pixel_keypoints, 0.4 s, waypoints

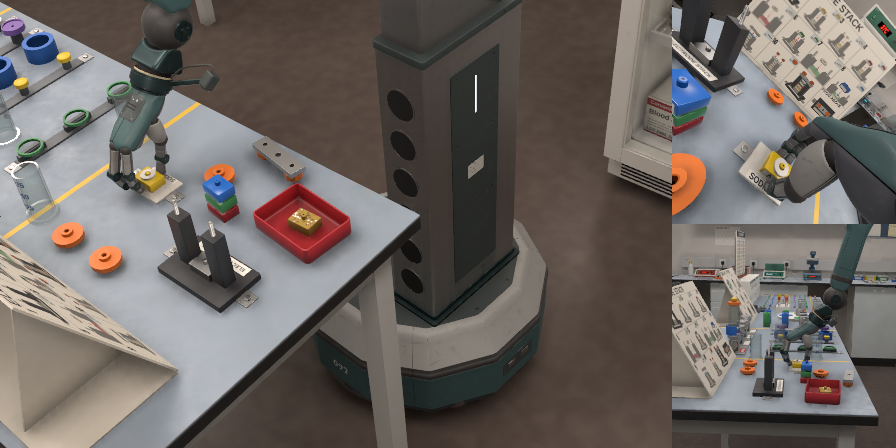R -291 -75 1488, 10 72 69, -67 56 -49, 32, tips 15 24 125, 21 70 126, 4 71 125. Base. Camera 1826, -10 -72 -69

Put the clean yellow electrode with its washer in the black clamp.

R294334500320418497305435503t500504499i500495499m500496499 B500500500
